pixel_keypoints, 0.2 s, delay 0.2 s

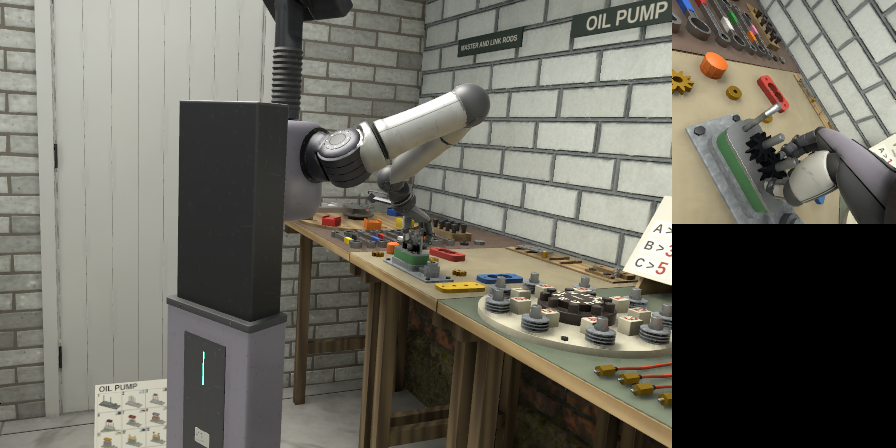R 209 55 1522, -1 99 13, 84 -6 54, 23, tips 12 22 104, 17 59 105, 4 58 105, -11 53 102. Base. Camera 1203, 6 -99 -16

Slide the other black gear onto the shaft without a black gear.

R579462500570531499585529502t500496500i500504500m500504500r500504500 B500500500
